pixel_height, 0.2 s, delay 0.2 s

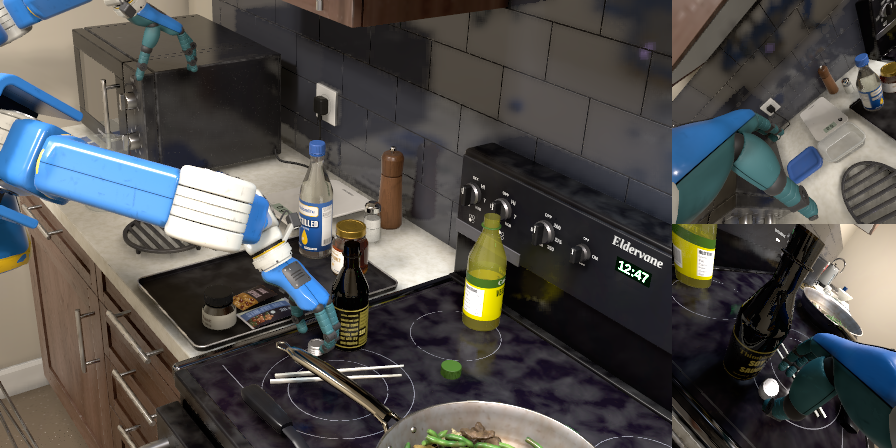R -13 818 1257, 13 99 12, 68 0 -73, 48, tips 15 16 124, 21 79 125, 4 79 125. L -320 522 1737, 0 100 0, -79 0 -61, 96, tips 15 12 123, 21 -106 124, 4 -106 125. Camera 855, 1 44 90, 100 -3 0

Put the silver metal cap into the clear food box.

R315343015500500500486t500507500i500492500m500492500 L166069333
